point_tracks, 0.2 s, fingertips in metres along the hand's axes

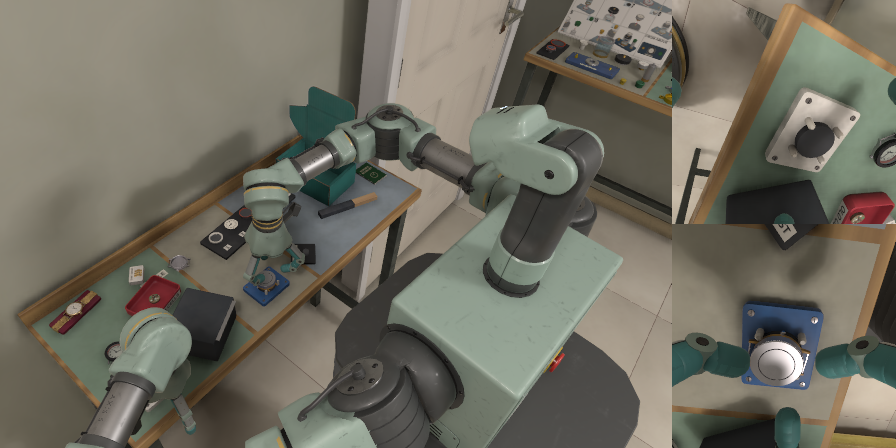R -143 99 1082, -7 68 73, 44 68 -59, 48, tips 0 -32 132, 26 15 132, -27 18 133. L -308 298 883, -24 57 79, -93 9 -35, 142, tips 0 82 147, 71 -41 147, -71 -41 147. Base. Camera 918, 5 -69 -72
0: (267.2, 231.6, 0.994)
1: (263.4, 257.3, 1.102)
2: (274.8, 280.0, 1.062)
3 thumb: (0.000, -0.032, 0.132)
4 index: (0.026, 0.015, 0.132)
5 middle: (-0.027, 0.018, 0.133)
10: (158.5, 368.5, 0.788)
11: (111.3, 400.7, 0.855)
12: (207.9, 382.2, 0.911)
13 thumb: (0.000, 0.082, 0.147)
14 index: (0.071, -0.041, 0.147)
15 middle: (-0.071, -0.041, 0.147)
base: (0.000, 0.000, 0.000)

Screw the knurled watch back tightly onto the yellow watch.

0: (291.6, 218.9, 0.992)
1: (282.2, 243.1, 1.101)
2: (294.0, 266.8, 1.065)
3 thumb: (0.000, -0.032, 0.133)
4 index: (0.027, 0.016, 0.133)
5 middle: (-0.027, 0.017, 0.133)
10: (161.6, 364.9, 0.800)
11: (115.7, 397.5, 0.867)
12: (210.7, 379.2, 0.922)
